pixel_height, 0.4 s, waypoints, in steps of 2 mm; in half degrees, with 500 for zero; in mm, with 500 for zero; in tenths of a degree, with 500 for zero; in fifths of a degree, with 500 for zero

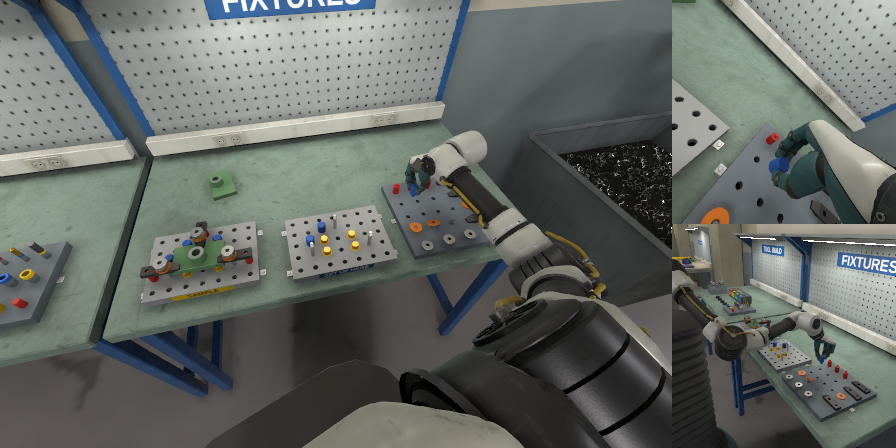R 232 571 616, 1 100 0, -35 0 94, 17, tips 15 31 124, 24 62 125, 6 63 125, -9 40 59, -21 40 53. Base. Head -30 50. Camera 1535, 0 77 64, 100 0 0

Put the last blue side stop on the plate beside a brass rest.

R383195483499481501485t501514495i499493498m500492497r499501498l500501498 B500501500
